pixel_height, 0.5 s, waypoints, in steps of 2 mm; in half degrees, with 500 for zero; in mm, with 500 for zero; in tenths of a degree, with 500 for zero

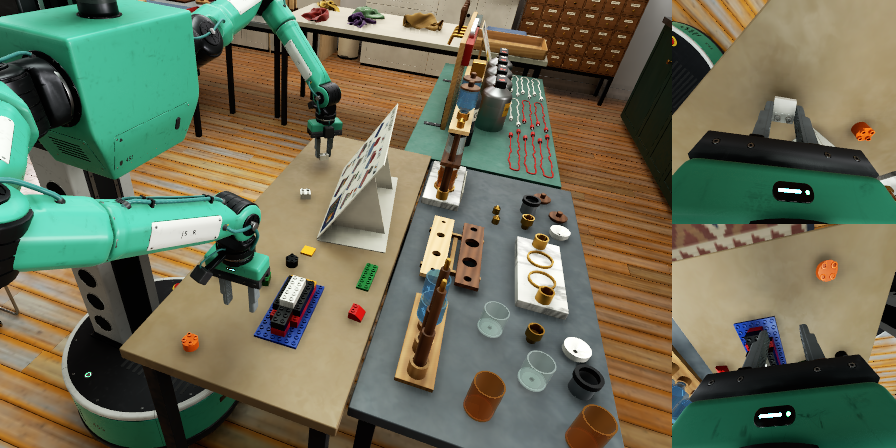R -139 651 607, 1 100 0, -95 1 31, 45. L 10 708 1377, 0 100 -1, 93 0 37, 30. Base. Camera 1475, 5 59 81, 100 -8 0

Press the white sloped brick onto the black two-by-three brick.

R198314417499502501500 L319162388500552500470 B500500500
